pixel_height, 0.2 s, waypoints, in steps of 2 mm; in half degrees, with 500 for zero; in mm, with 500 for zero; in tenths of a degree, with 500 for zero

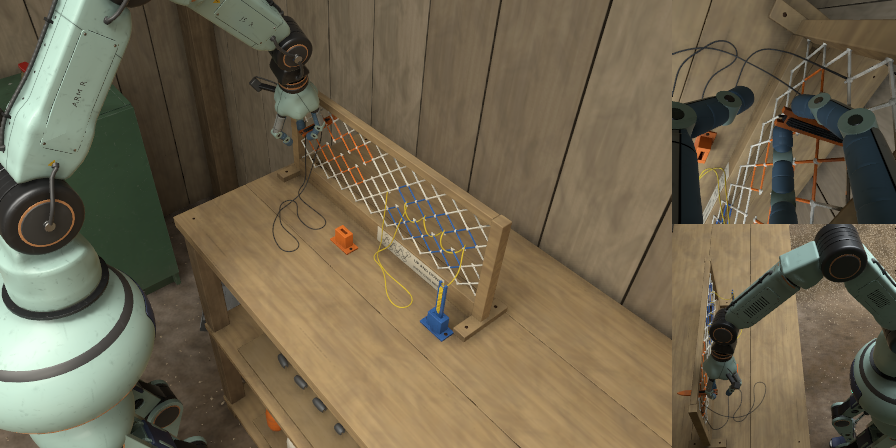R -83 736 1098, 5 95 30, 79 -22 57, 30, tips 0 -35 147, 15 7 148, -16 8 148. Base. Camera 1742, -1 68 74, 100 1 0

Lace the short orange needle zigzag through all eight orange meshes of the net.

R301130503500500500484t500500500i493499498m506498498 B500500500
